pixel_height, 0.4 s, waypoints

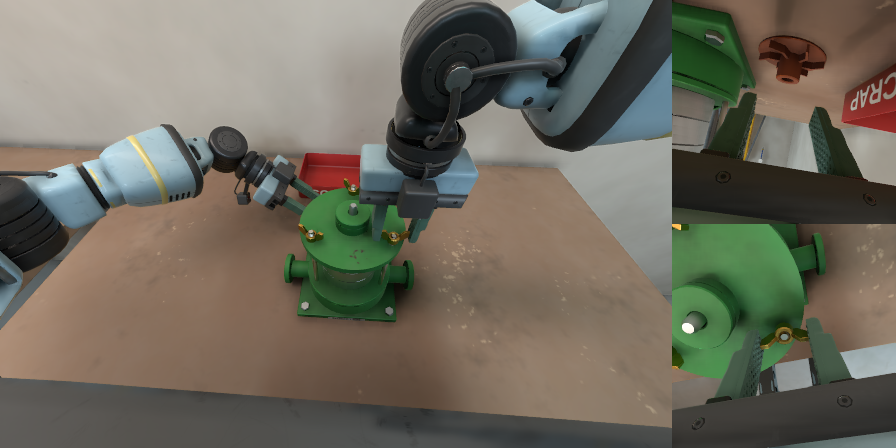R 82 268 210, 0 100 0, 100 0 -6, 39. L -54 407 396, 78 61 -13, 16 1 99, 48. Base. Camera 483, 0 77 64, 100 0 0

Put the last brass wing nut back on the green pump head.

R394231215500500499515 L321212053500499500490 B500500500
